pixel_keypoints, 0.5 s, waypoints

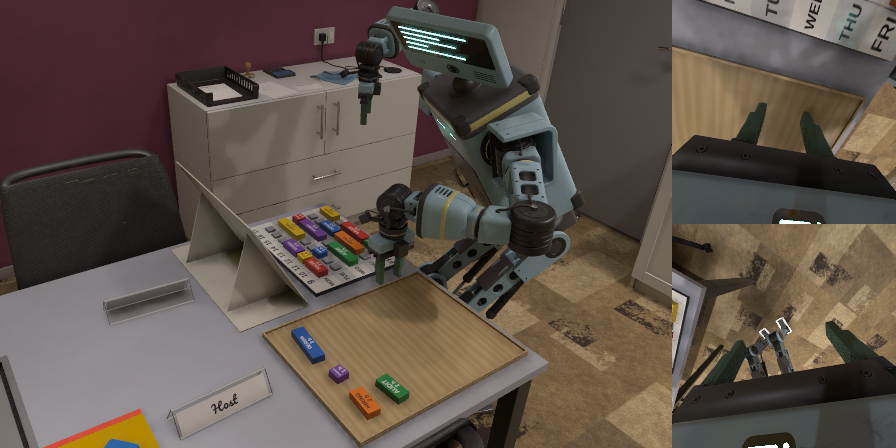R 101 -369 2097, -3 87 49, 16 -48 86, 110. L 132 128 1544, -3 87 50, 80 -27 53, 48. Base. Camera 945, 4 -87 -50

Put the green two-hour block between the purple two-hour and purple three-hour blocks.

R531285500526346500531328500 L585583383590640389569656386 B500500500
